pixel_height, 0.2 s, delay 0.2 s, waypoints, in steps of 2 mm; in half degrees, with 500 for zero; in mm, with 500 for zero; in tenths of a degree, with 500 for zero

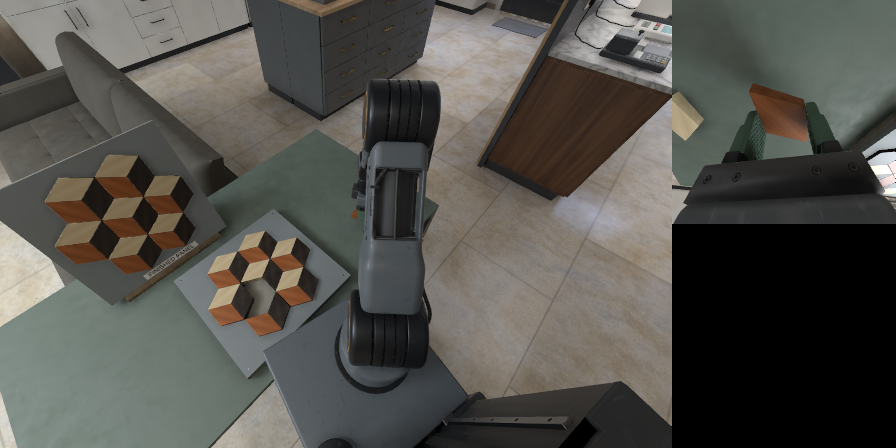R 95 695 544, 0 100 1, -24 1 -97, 51. Base. Camera 1600, 0 82 57, 100 0 0

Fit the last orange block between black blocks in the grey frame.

R340220463500508500497 B500500500
